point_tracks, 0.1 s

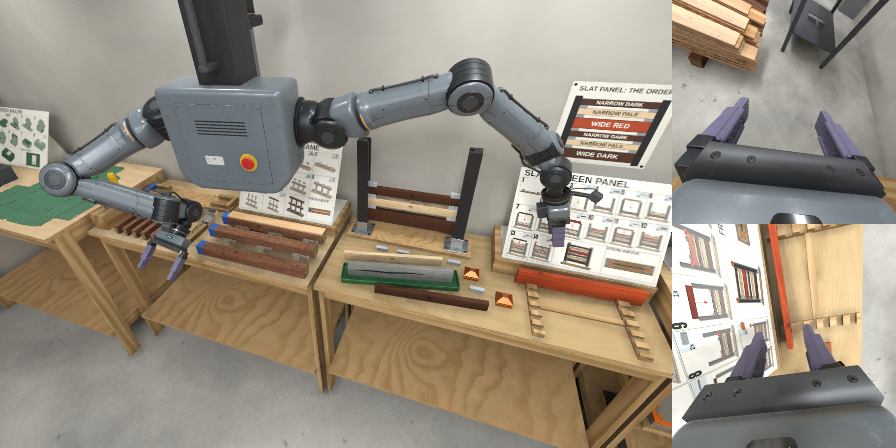R 641 36 991, 31 82 48, -30 57 -77, 52. L -552 144 1050, -36 90 -23, -93 -33 15, 94. Base. Camera 840, -4 -81 -58
0: (555.0, 200.2, 0.934)
1: (552.8, 228.2, 1.019)
2: (557.6, 242.9, 0.964)
10: (174.3, 234.2, 1.078)
11: (140.5, 263.2, 1.059)
12: (172.0, 276.3, 1.042)
base: (0.000, 0.000, 0.000)

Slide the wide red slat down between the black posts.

0: (555.0, 200.7, 0.932)
1: (552.8, 228.8, 1.017)
2: (557.6, 243.5, 0.962)
10: (173.7, 234.6, 1.076)
11: (139.7, 263.6, 1.057)
12: (171.3, 276.8, 1.040)
base: (0.022, -0.005, -0.022)
